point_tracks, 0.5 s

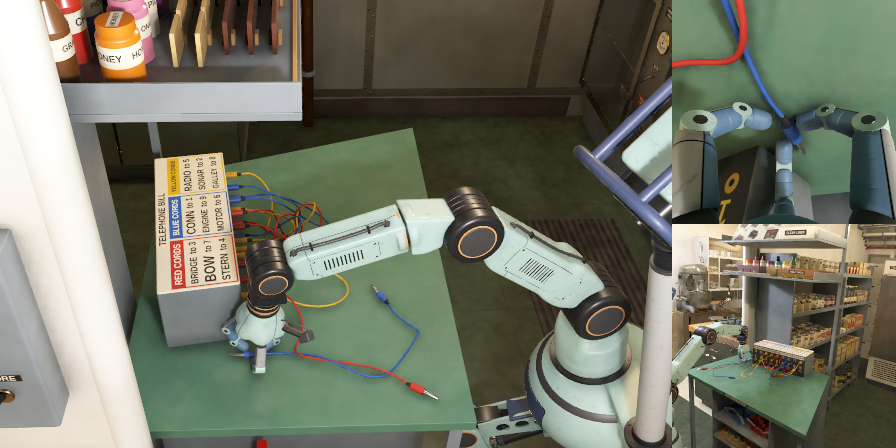R -154 248 1413, -17 69 70, -77 35 -53, 28, tips 0 -22 132, 18 11 132, -19 11 133. Base. Camera 1112, 2 -76 -65
0: (260.4, 315.0, 1.328)
1: (264.5, 347.3, 1.426)
2: (243.6, 358.7, 1.400)
3: (0.000, -0.022, 0.132)
4: (0.018, 0.011, 0.132)
5: (-0.019, 0.011, 0.133)
base: (0.000, 0.000, 0.000)

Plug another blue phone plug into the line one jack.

0: (260.4, 315.8, 1.330)
1: (262.5, 349.1, 1.424)
2: (245.9, 358.2, 1.404)
3: (0.000, -0.017, 0.132)
4: (0.016, 0.008, 0.133)
5: (-0.014, 0.008, 0.133)
